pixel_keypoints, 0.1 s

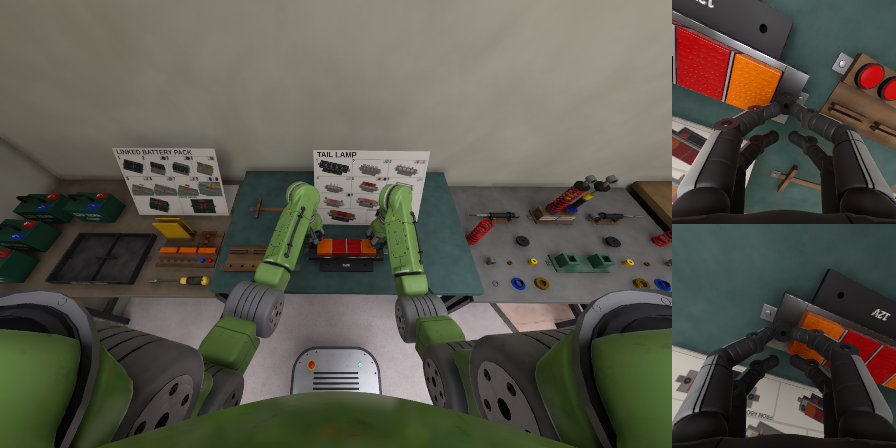R 161 59 859, -2 51 86, -92 33 -21, 17, tips 19 -18 148, 18 15 146, -18 14 147, -18 -14 146. L -94 52 860, -1 50 87, -93 32 -19, 9, tips 18 14 147, 18 -11 146, -18 -13 146, -18 13 147. Base. Head 0 57. Camera 819, 0 -55 -84

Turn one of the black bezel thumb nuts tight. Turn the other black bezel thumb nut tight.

R550499506547523500541522511t500499501i500498500m500500500r500499500 L473498508471520513482523502t500500500i500487504m500500500r500500500 B500500500 E500499
